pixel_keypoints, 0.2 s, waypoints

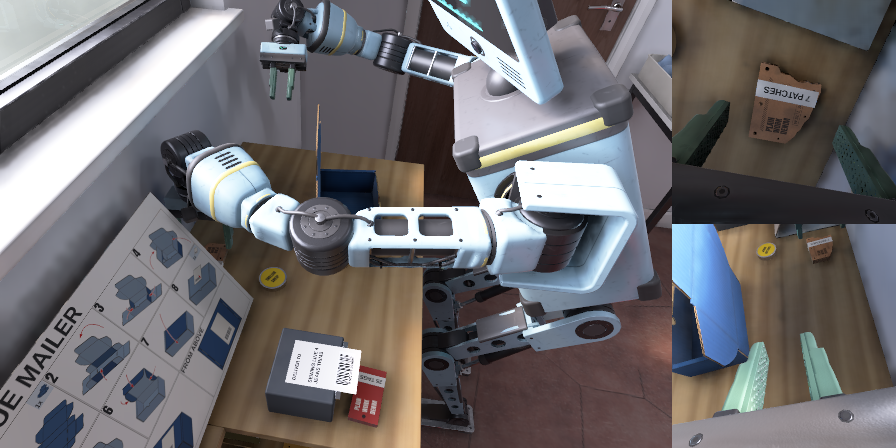R -136 -320 1026, -7 99 -11, -100 -6 2, 30. L -278 34 884, -5 78 63, -100 -8 2, 93. Base. Camera 719, 4 -72 -70

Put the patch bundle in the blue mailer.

R448237500 L361470519346533518394540517 B500500500
